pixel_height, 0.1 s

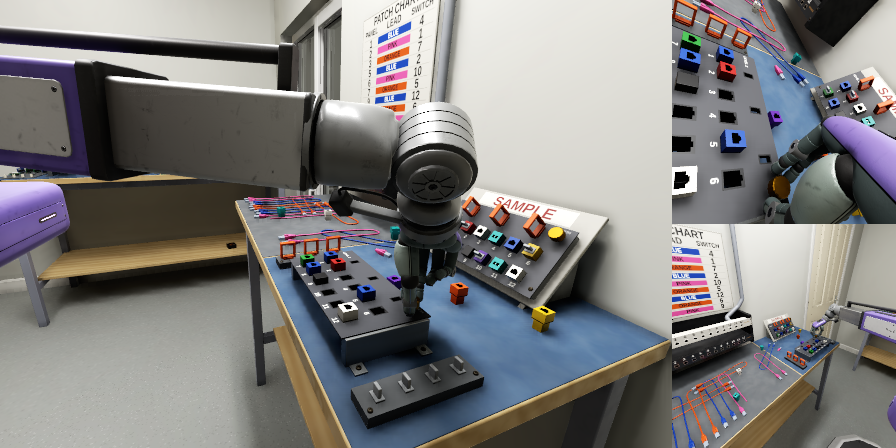R 106 222 384, 1 100 -1, 32 1 95, 23, tips 14 28 122, 24 66 123, 6 66 123, -8 31 77, -18 32 69. Base. Camera 285, 0 29 96, 100 -2 0

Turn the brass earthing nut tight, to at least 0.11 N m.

R410297062501440501501t500500500i500500500m500501500r500500501l500501502 B500500500
